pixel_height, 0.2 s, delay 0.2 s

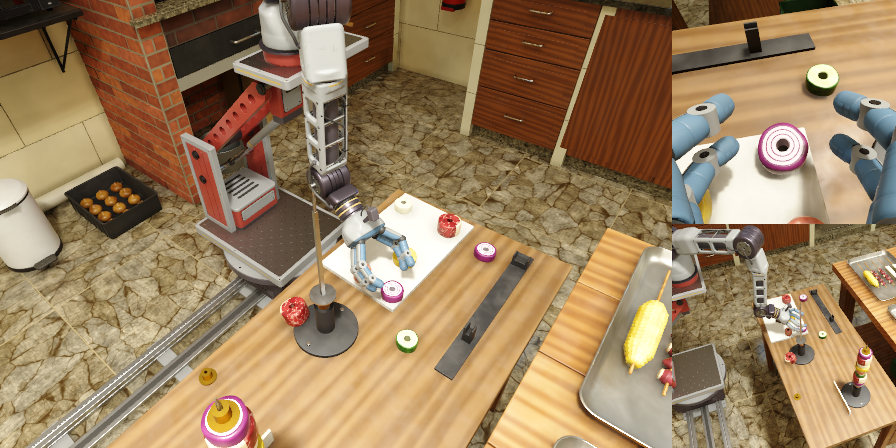R 87 741 646, 51 55 -66, -79 0 -62, 72, tips 19 -44 146, 18 44 146, -18 45 146, -18 -45 146. Base. Camera 826, -3 68 74, 100 4 0

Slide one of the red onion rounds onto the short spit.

R393285049500500500472t500512500i500487500m500488500r500513500 B500500500
